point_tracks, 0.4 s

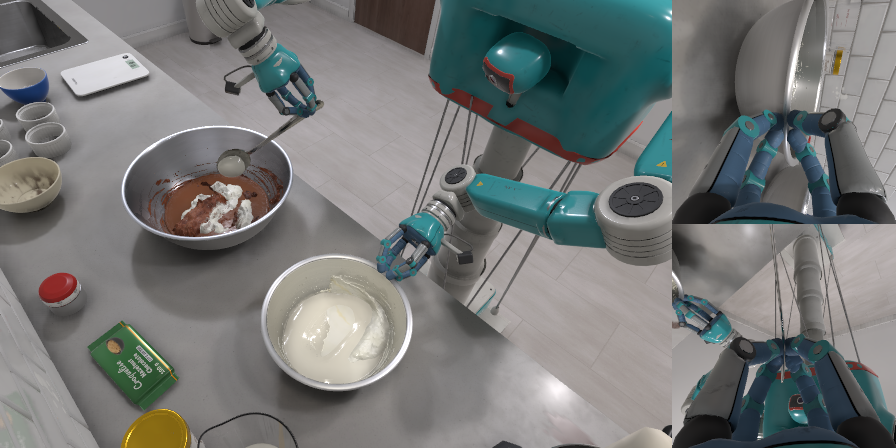R -53 -211 779, 52 55 65, 58 -79 21, 0, tips 0 -7 122, 6 0 122, 0 6 122, -7 0 122. L 93 87 756, -68 72 -17, 34 9 -94, 6, tips 0 12 122, 7 0 123, 0 -7 123, -13 0 121. Camera 1614, 4 -66 -75
0: (265.1, 55.5, 0.702)
1: (303.0, 112.3, 0.777)
2: (309.5, 104.3, 0.782)
3: (0.000, -0.007, 0.122)
4: (0.006, 0.000, 0.122)
5: (0.000, 0.006, 0.122)
6: (-0.007, 0.000, 0.122)
10: (429.6, 223.5, 0.777)
11: (390.2, 273.0, 0.743)
12: (383.5, 270.1, 0.768)
13: (0.000, 0.012, 0.122)
14: (0.007, 0.000, 0.123)
15: (0.000, -0.007, 0.123)
16: (-0.013, 0.000, 0.121)

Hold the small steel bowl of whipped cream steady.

0: (261.6, 69.6, 0.682)
1: (300.4, 109.8, 0.783)
2: (304.9, 100.0, 0.783)
3: (-0.002, 0.019, 0.100)
4: (-0.033, 0.003, 0.078)
5: (-0.004, -0.028, 0.091)
6: (0.030, 0.004, 0.084)
10: (429.5, 223.2, 0.776)
11: (389.3, 272.4, 0.746)
12: (384.2, 270.2, 0.765)
13: (0.001, 0.007, 0.120)
14: (-0.011, -0.003, 0.111)
15: (0.003, 0.010, 0.111)
16: (-0.002, -0.003, 0.116)
